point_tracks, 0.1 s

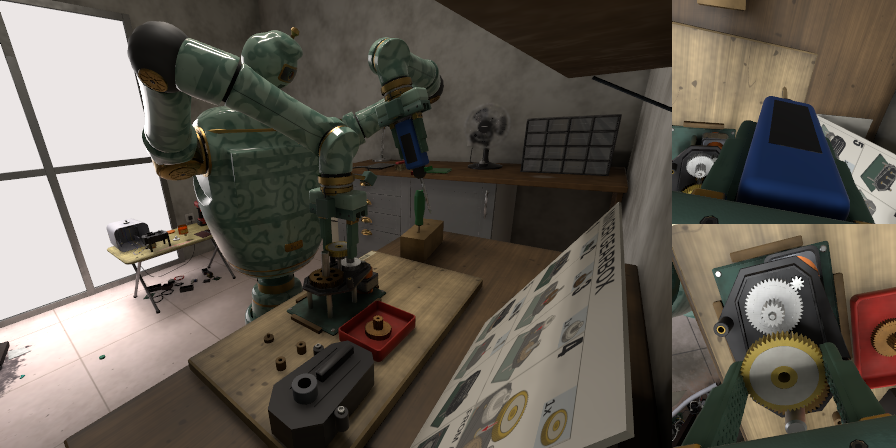R 7 50 631, 5 95 31, 76 17 -62, 54. L 176 -168 704, 29 95 11, 71 -13 -69, 42. Base. Camera 390, -6 -95 -31
0: (335.8, 189.7, 0.594)
1: (325.1, 243.6, 0.654)
2: (353.1, 251.4, 0.608)
10: (398.3, 97.0, 0.691)
11: (424.6, 145.2, 0.682)
12: (400.7, 153.3, 0.725)
base: (0.000, 0.000, 0.000)

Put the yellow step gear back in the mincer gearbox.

0: (335.9, 193.0, 0.596)
1: (327.2, 247.0, 0.653)
2: (351.4, 253.8, 0.613)
10: (398.3, 96.6, 0.691)
11: (422.6, 145.5, 0.686)
12: (402.5, 152.4, 0.722)
